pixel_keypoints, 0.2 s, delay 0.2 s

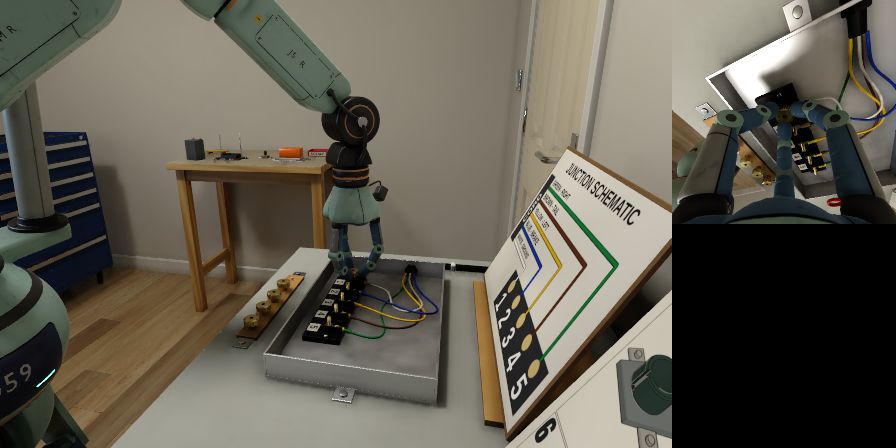R 29 76 743, 3 95 31, 37 28 -89, 17, tips 0 -16 147, 15 8 147, -14 9 147. Base. Camera 343, -3 -95 -31

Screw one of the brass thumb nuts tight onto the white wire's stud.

R514465500518560490513567510t500512494i486492493m513490493 B500500500
